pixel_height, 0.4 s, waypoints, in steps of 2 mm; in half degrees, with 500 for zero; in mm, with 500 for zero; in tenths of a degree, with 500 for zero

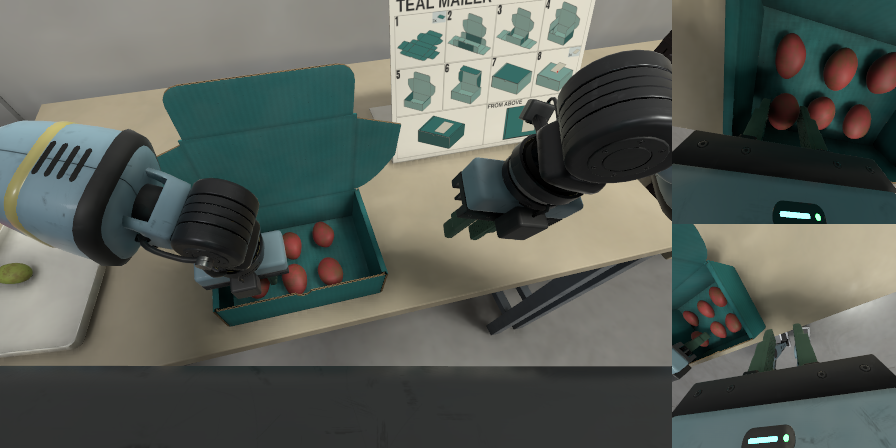R 170 359 223, -18 97 15, 98 18 1, 26. L -125 474 199, -4 99 13, 97 0 23, 38. Base. Camera 1298, 0 84 54, 100 0 0

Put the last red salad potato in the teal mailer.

R463228469 L258283402500500500514 B500500500
